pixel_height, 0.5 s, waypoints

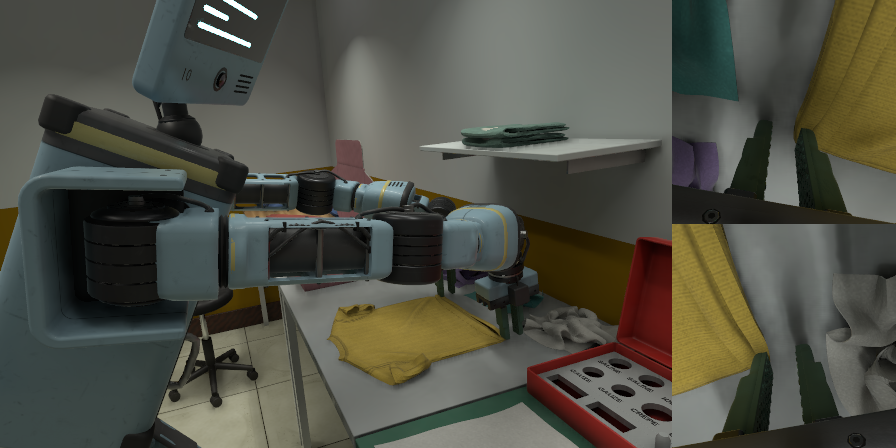R 313 445 783, 11 99 5, 95 -12 27, 20. L 239 445 1012, 7 98 16, -96 11 -27, 20. Base. Camera 466, -2 24 97, 100 10 0

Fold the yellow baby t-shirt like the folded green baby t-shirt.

R518327022502500491500 L451287021502501491500 B500500500
